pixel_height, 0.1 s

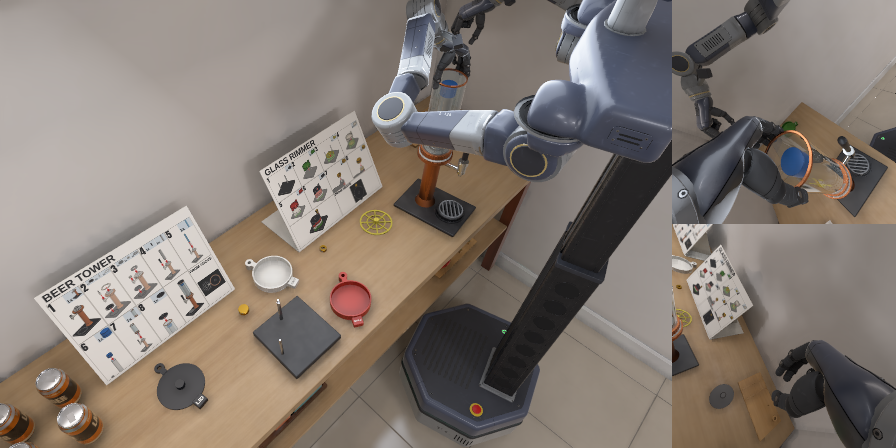R 419 735 1418, 0 100 0, -99 0 17, 20, tips 15 29 124, 24 65 125, 6 65 125, -10 40 66, -21 39 59. L 314 696 1127, 1 100 1, -86 1 -50, 91, tips 19 3 124, 21 -106 124, 1 -100 125, -13 -98 122, -28 -96 107. Base. Camera 1196, 0 76 65, 100 0 0

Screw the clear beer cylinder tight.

R465039461500500500499t500500500i500500500m500500500r500500500l500500500 L449078500500501500505t498515496i500487492m501489497r500488498l500489493 B500500500
